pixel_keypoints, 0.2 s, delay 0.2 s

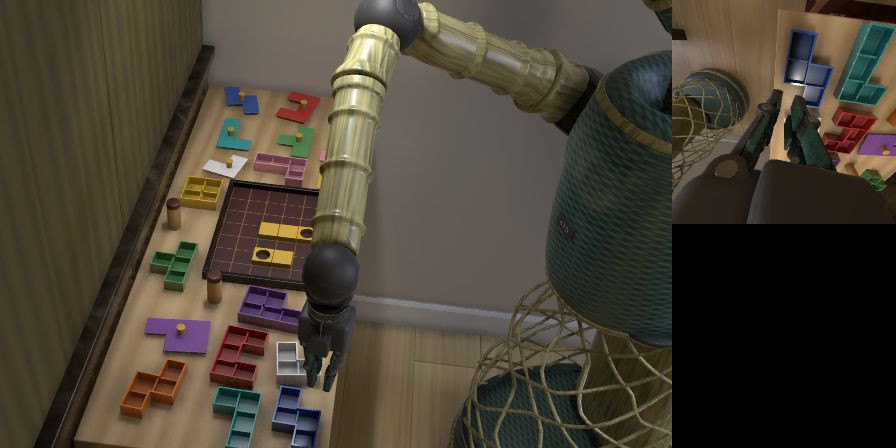R -22 245 1525, -6 75 66, -96 -23 17, 15. Camera 1291, 7 -75 -65

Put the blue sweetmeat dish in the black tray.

R489713492494786494473780491
